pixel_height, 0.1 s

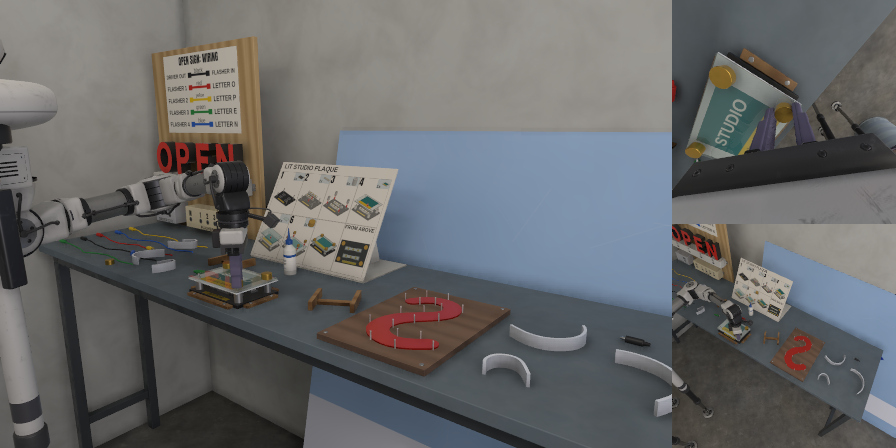R -222 348 1086, 0 100 0, 9 0 -100, 23. Base. Camera 406, 0 21 98, 100 2 0

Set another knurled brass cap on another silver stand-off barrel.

R236280056500560500478 B500500500
